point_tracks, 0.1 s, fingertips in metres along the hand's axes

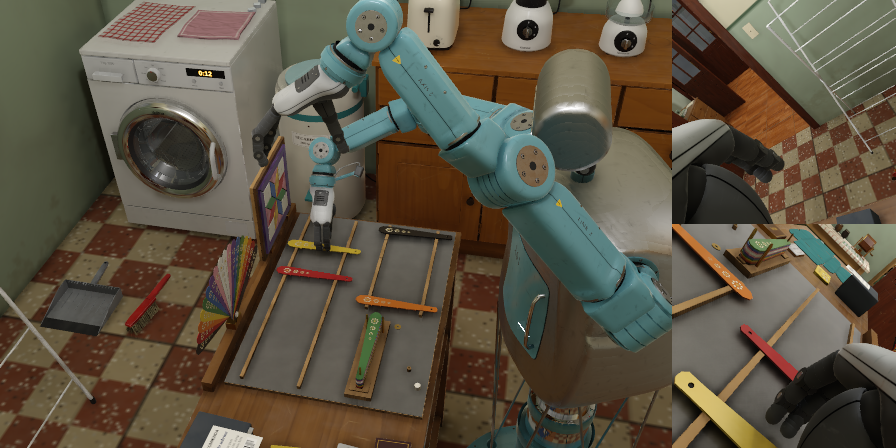R -24 42 1818, 5 79 60, -21 60 -77, 28, tips 15 25 125, 24 68 125, 6 69 126. L -48 -108 1064, 4 77 63, 99 -11 7, 96, tips 15 12 123, 21 -106 124, 4 -106 125. Base. Camera 1225, -4 -77 -63
0: (322.3, 200.5, 1.746)
1: (327.4, 233.7, 1.837)
2: (323.1, 245.7, 1.800)
3 thumb: (0.015, 0.025, 0.125)
4 index: (0.024, 0.068, 0.125)
5 middle: (0.006, 0.069, 0.126)
10: (296.5, 75.0, 0.989)
11: (341.5, 145.1, 1.069)
12: (262.6, 152.9, 1.060)
13 thumb: (0.015, 0.012, 0.123)
14 index: (0.021, -0.106, 0.124)
15 middle: (0.004, -0.106, 0.125)
base: (0.000, 0.000, 0.000)

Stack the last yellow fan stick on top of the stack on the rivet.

0: (322.5, 203.2, 1.751)
1: (327.6, 236.1, 1.842)
2: (323.3, 248.1, 1.805)
